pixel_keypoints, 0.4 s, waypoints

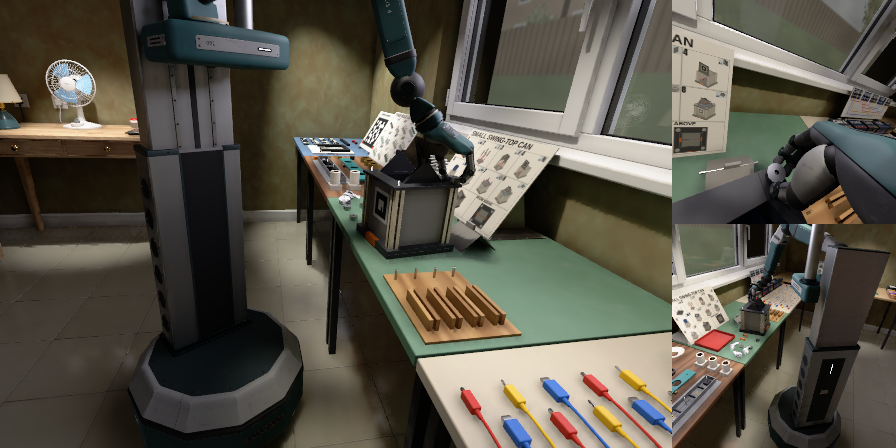R 285 -114 859, 11 80 59, 84 24 -49, 16, tips 11 30 123, 24 64 125, 6 59 123. Base. Camera 1095, 5 -93 -36

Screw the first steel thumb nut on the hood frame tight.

R621358500611427498623431502t500499500i499500500m500501500 B500500500
